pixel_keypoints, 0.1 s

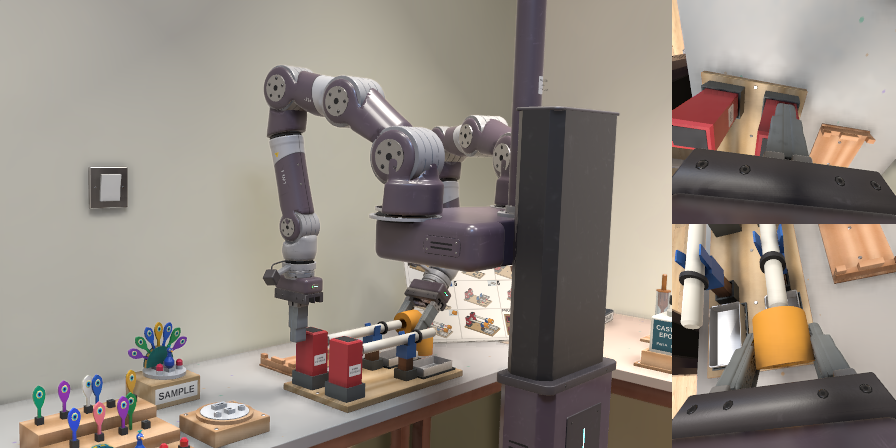R 172 243 1795, -51 75 -42, -70 -8 71, 57. L -77 226 1548, -2 99 10, -70 -9 71, 0. Base. Camera 509, 2 -99 -10

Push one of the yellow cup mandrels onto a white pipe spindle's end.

R592593497579656498557649495 L464577502461663502468666502 B500500500
